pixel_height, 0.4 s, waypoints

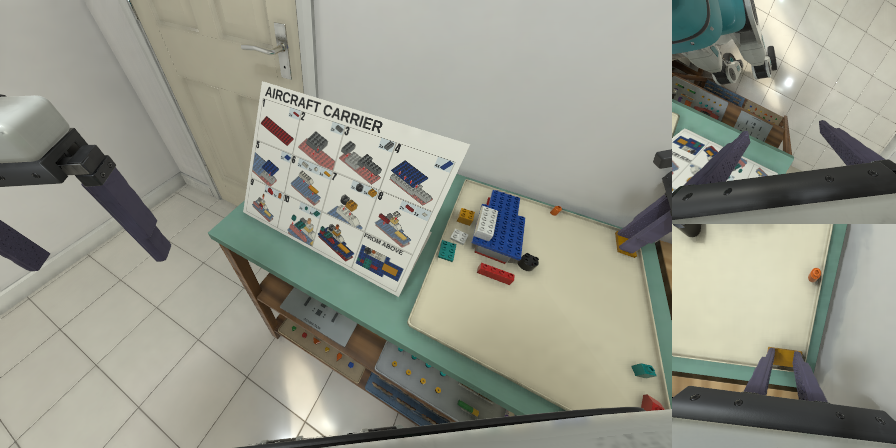R 650 475 350, 0 100 0, 50 0 86, 34. L -274 254 169, 0 100 0, -100 0 -9, 128. Base. Camera 497, 0 77 64, 100 0 0

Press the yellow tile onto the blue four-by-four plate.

R626244020500500500501 L095251244 B500500500
